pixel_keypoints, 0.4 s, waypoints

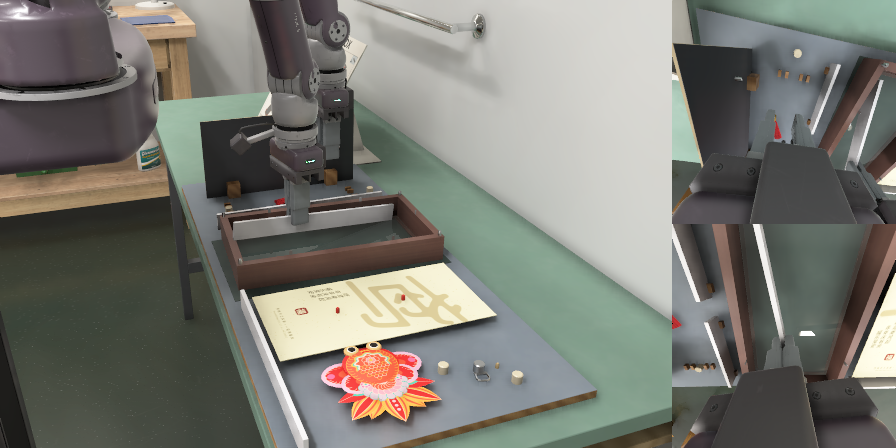R -63 -15 1068, 0 91 42, 50 37 -79, 5. L -15 -141 1241, 0 90 44, 33 41 -85, 26. Base. Camera 524, 0 -90 -44

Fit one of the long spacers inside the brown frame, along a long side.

R455396530454489536459503523 L492295501496394501488382501 B500500500
